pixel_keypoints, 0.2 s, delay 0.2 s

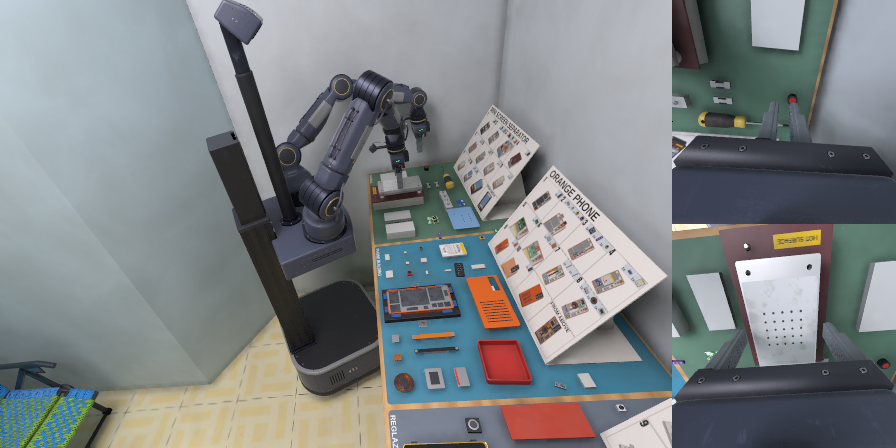R 252 -181 1330, 19 80 57, 4 -59 81, 100. L 370 -334 1467, 19 80 57, 4 -59 81, 14. Base. Camera 766, -19 -80 -57

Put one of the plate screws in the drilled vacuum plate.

R560388496563437509560422485 L581347500 B500500500
